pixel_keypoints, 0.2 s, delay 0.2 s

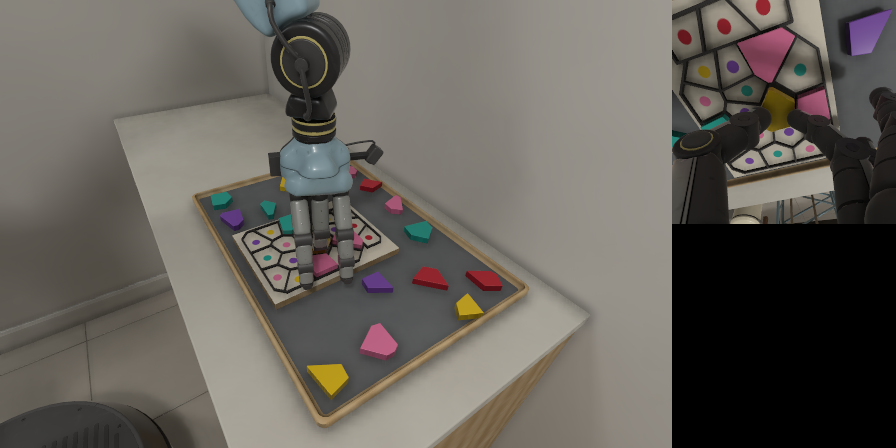R -33 16 588, -2 79 62, 21 61 -77, 16, tips 0 -26 176, 30 95 177, 0 13 179, -30 95 176. Camera 444, 2 -79 -62

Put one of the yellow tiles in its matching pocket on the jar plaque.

R478429514479515503480527522t500509497i500500500m500486494r500500500
